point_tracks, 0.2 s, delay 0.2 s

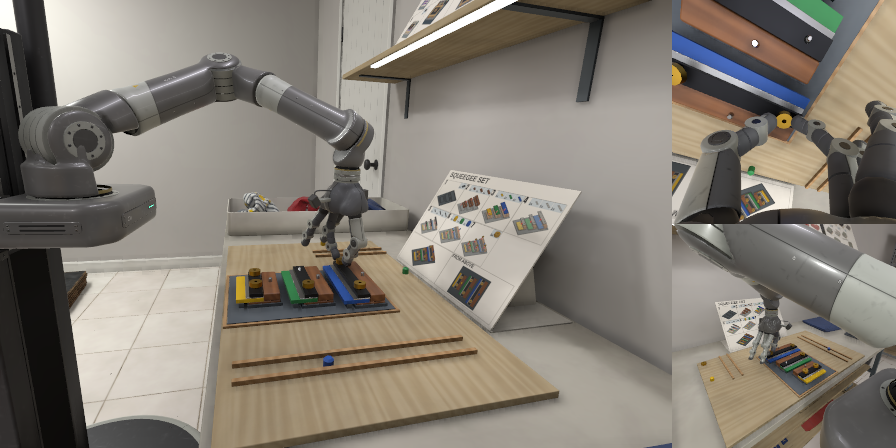R 13 71 861, -6 96 27, -62 -25 75, 18, tips 0 -22 176, 30 110 168, 0 20 177, -30 111 168. Base. Camera 341, 4 -97 -23
0: (343.9, 203.7, 0.828)
1: (345.6, 255.3, 0.847)
2: (335.5, 250.2, 0.876)
3: (0.000, -0.022, 0.176)
4: (0.030, 0.110, 0.168)
5: (0.000, 0.020, 0.177)
6: (-0.030, 0.111, 0.168)
base: (0.000, 0.000, 0.000)

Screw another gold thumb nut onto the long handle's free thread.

0: (344.1, 203.8, 0.829)
1: (345.7, 255.4, 0.848)
2: (335.4, 250.4, 0.876)
3: (0.000, -0.023, 0.176)
4: (0.030, 0.110, 0.167)
5: (0.000, 0.021, 0.177)
